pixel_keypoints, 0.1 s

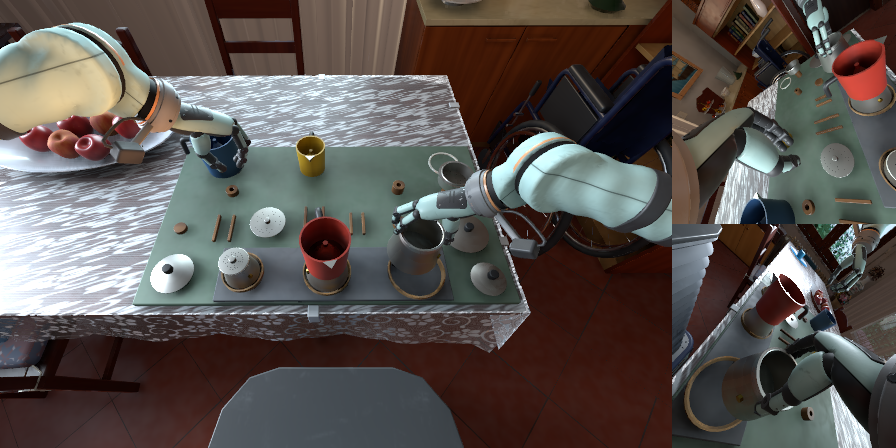R 149 17 491, -1 51 86, -96 -25 14, 71, tips 13 -2 105, 18 82 106, 3 83 105. L -173 -99 468, 0 52 85, -87 43 -27, 15, tips 12 -26 104, 18 -53 105, 4 -53 105. Head 0 49. Camera 1318, 0 -52 -85

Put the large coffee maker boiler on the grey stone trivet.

R617478487614543494569532483t502532499i499480501m500489499 L365310500381415499405402501t500500500i500500500m500500500
